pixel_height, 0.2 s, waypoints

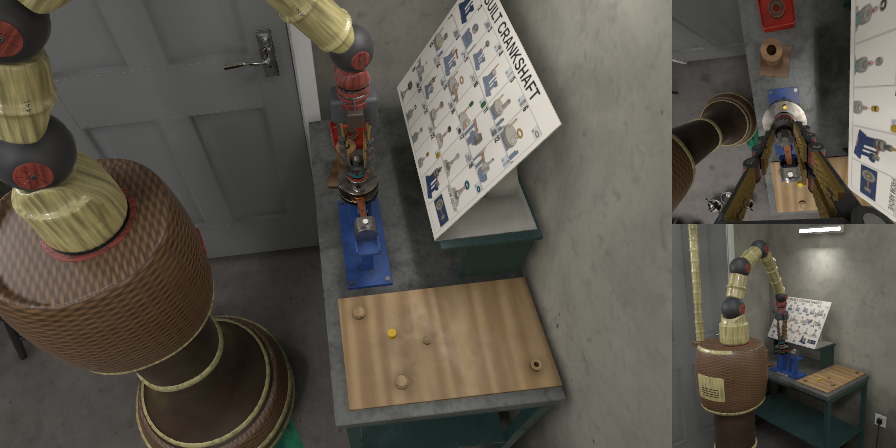R -14 831 762, -1 100 -1, 100 1 4, 31. Base. Camera 1096, -6 82 57, 100 7 0

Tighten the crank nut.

R355155263501454501500 B500500500
